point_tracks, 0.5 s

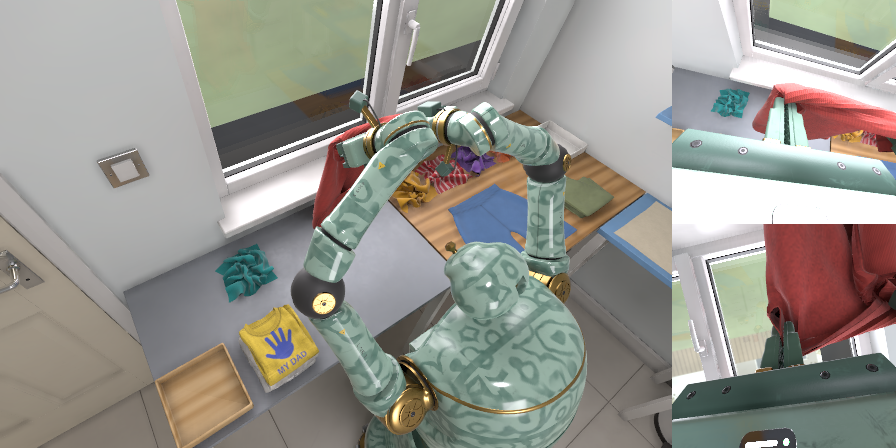R 138 -224 806, -59 -27 76, -77 47 -43, 3. L 19 -158 758, -47 -12 88, 82 -43 38, 3. Base. Camera 1049, 5 -61 -79
0: (440.7, 125.7, 0.714)
1: (400.6, 120.7, 0.811)
2: (393.5, 124.3, 0.801)
10: (376.3, 143.4, 0.653)
11: (348.3, 145.9, 0.762)
12: (339.4, 149.7, 0.753)
base: (0.000, 0.000, 0.000)

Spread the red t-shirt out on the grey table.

0: (440.8, 125.7, 0.714)
1: (400.3, 120.8, 0.810)
2: (393.9, 124.1, 0.801)
10: (376.2, 143.5, 0.652)
11: (347.6, 146.2, 0.761)
12: (339.8, 149.5, 0.754)
